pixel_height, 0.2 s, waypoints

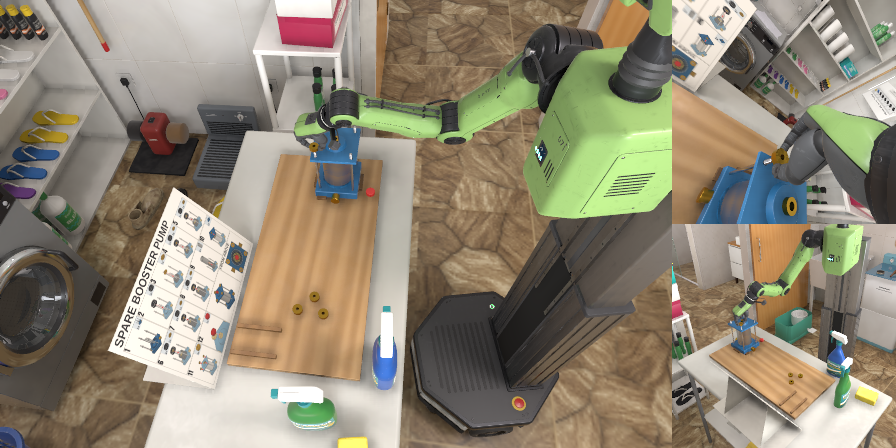R -122 933 853, 6 97 22, -95 -1 32, 11, tips 15 28 124, 15 64 125, 7 45 63, -10 42 56. Base. Camera 1169, -6 84 54, 100 7 0

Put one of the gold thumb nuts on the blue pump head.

R313146230500499501489t501511497i502489497m500500500r500500501
